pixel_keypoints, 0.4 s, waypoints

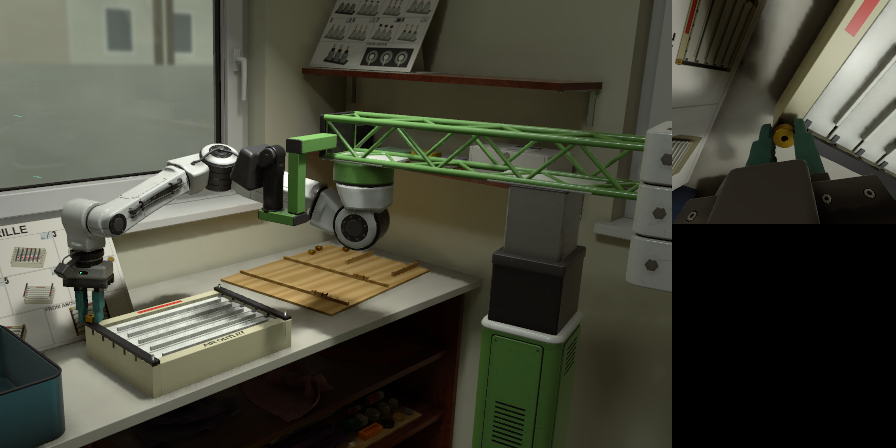R -540 202 1509, -3 97 25, 100 4 -4, 24. Base. Camera 678, 3 -97 -25

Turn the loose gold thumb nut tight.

R253558500242634500269637500 B500500500
